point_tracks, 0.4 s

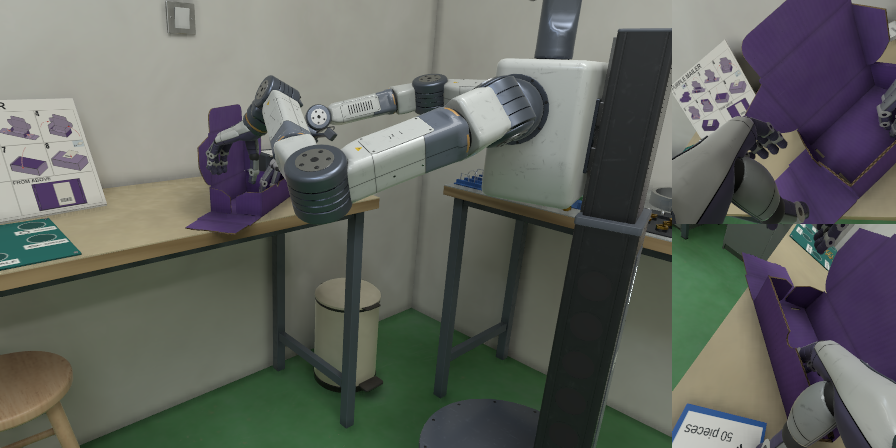R -132 -79 1360, 0 94 33, -85 17 -50, 96, tips 15 -13 122, 21 105 124, 4 110 125, -12 107 122, -28 104 102. L -227 -117 1148, -13 89 43, 87 31 -39, 70, tips 15 -4 124, 21 -89 125, 4 -89 125, -13 -90 121, -28 -91 109. Camera 1186, 3 -95 -31
0: (285.1, 150.1, 1.320)
1: (305.3, 190.9, 1.388)
2: (266.9, 197.1, 1.331)
3: (0.015, -0.013, 0.122)
4: (0.021, 0.105, 0.124)
5: (0.004, 0.110, 0.125)
6: (-0.012, 0.107, 0.122)
7: (-0.028, 0.104, 0.102)
10: (238.4, 120.4, 1.097)
11: (251.7, 177.2, 1.130)
12: (220.7, 166.5, 1.166)
13: (0.015, -0.004, 0.124)
14: (0.021, -0.089, 0.125)
15: (0.004, -0.089, 0.125)
16: (-0.013, -0.090, 0.121)
17: (-0.028, -0.091, 0.109)

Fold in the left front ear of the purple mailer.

0: (285.2, 155.1, 1.325)
1: (304.5, 195.8, 1.391)
2: (268.0, 201.7, 1.336)
3: (0.017, -0.008, 0.123)
5: (0.003, 0.106, 0.126)
10: (237.0, 121.6, 1.098)
11: (250.5, 178.3, 1.132)
12: (219.5, 167.7, 1.167)
16: (-0.013, -0.089, 0.122)
17: (-0.028, -0.092, 0.109)
